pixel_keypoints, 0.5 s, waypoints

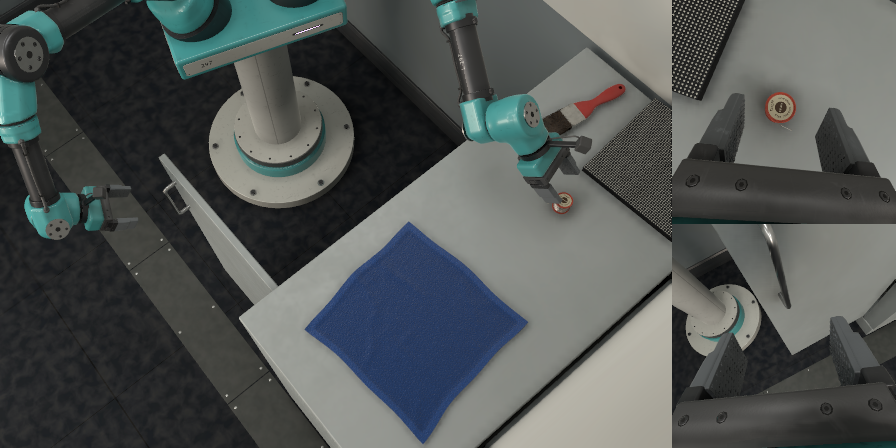R -505 -40 1742, 83 -4 56, 31 87 -39, 78. L 460 -83 1471, 61 64 46, -57 76 -30, 68. Camera 2350, -6 -39 -92

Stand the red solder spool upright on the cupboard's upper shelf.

R242476500289448500297500500 L701408527720486527737444525
